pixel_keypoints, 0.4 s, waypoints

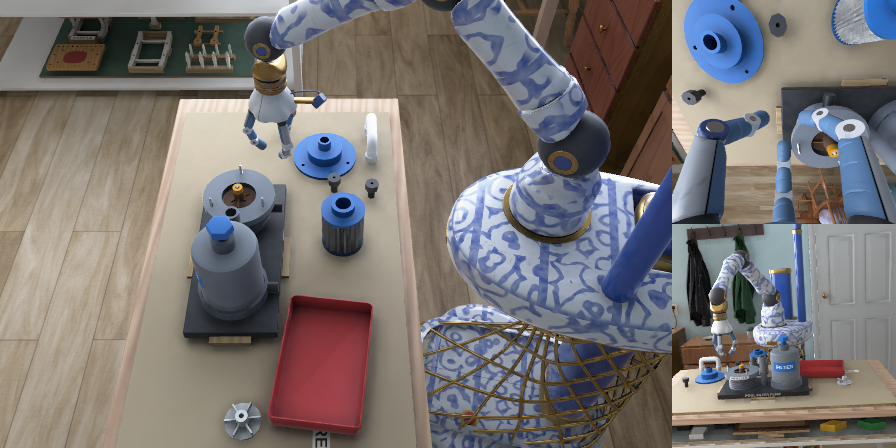R -121 -164 1289, -1 62 79, -51 67 -53, 39, tips 0 -28 146, 24 14 147, -24 14 147. Base. Camera 1874, 0 -62 -78

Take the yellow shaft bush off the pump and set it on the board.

R391358455410410460390441457t500500500i500500500m500500500 B500500500
